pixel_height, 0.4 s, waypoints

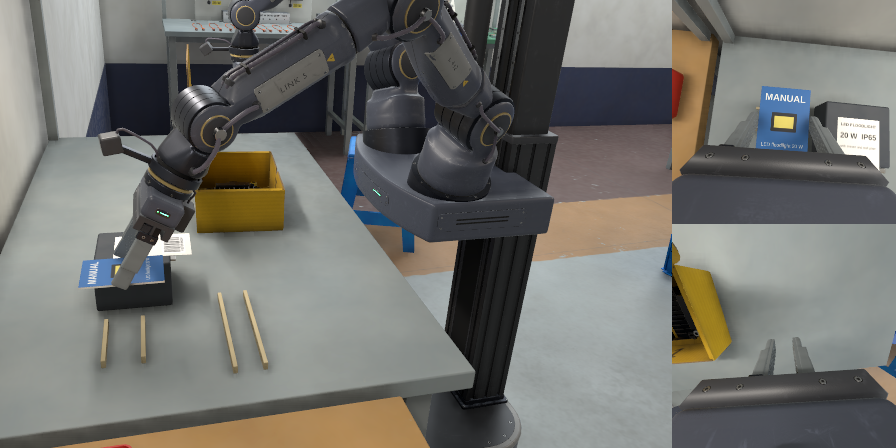R -197 384 1474, 1 100 0, -20 0 98, 24. L -258 404 730, -48 87 -14, -28 1 96, 74. Base. Camera 523, 2 41 91, 100 -6 0

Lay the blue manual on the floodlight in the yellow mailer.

R244110139 L188219125500501500498 B500500500
